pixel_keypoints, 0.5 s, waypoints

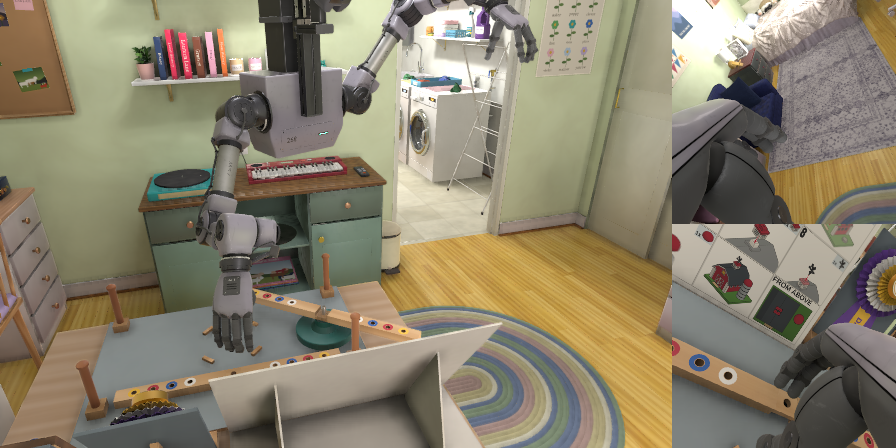R -185 235 931, 3 91 42, 7 41 -91, 45, tips 15 17 124, 23 77 126, 5 76 126, -13 76 122, -34 77 109. L 479 -472 1263, 2 91 42, -61 -32 73, 96, tips 15 12 123, 26 -105 124, 5 -106 125, -16 -106 122, -40 -102 103. Base. Camera 678, -3 -91 -42

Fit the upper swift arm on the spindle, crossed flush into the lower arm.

R368624447376685448377714453t500500500i500500500m500499500r500499500l500500500 L673180500650249500686251500 B500500500
